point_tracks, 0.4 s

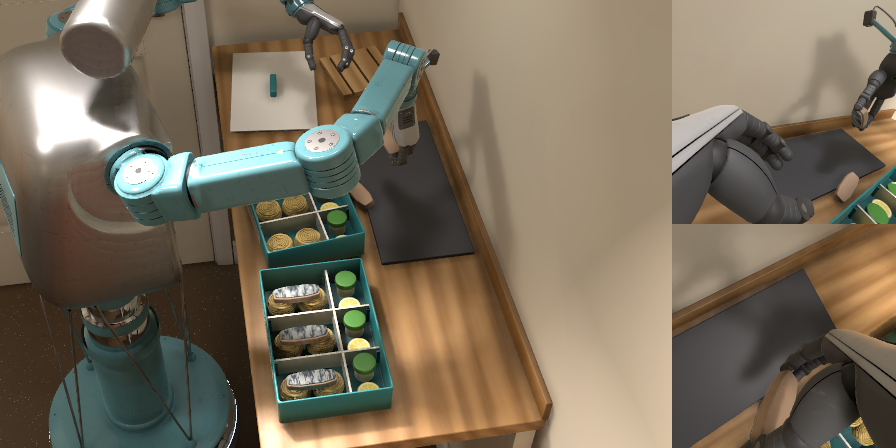R 107 -181 1866, -30 6 95, 31 95 4, 80, tips 15 -1 125, 21 94 126, 4 94 125. L -20 -341 2009, -1 99 -12, -100 -2 -2, 44, tips 15 -17 124, 21 -76 125, 4 -76 125. Base. Camera 1386, 0 -70 -71
0: (412.1, 122.3, 1.752)
1: (381.3, 108.0, 1.864)
2: (396.9, 155.9, 1.868)
3: (0.015, -0.001, 0.125)
4: (0.021, 0.094, 0.126)
5: (0.004, 0.094, 0.125)
10: (326.7, 9.2, 2.023)
11: (311.0, 63.2, 2.009)
12: (340.7, 63.7, 2.010)
13: (0.015, -0.017, 0.124)
14: (0.021, -0.076, 0.125)
15: (0.004, -0.076, 0.125)
base: (0.000, 0.000, 0.000)

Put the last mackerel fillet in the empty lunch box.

0: (417.4, 130.5, 1.769)
1: (389.1, 100.7, 1.865)
2: (396.0, 141.7, 1.892)
3: (0.015, 0.007, 0.126)
4: (0.021, 0.089, 0.126)
5: (0.004, 0.091, 0.125)
10: (351.3, 15.5, 2.041)
11: (338.4, 63.5, 1.995)
12: (368.1, 63.3, 1.998)
13: (0.015, -0.018, 0.125)
14: (0.021, -0.077, 0.125)
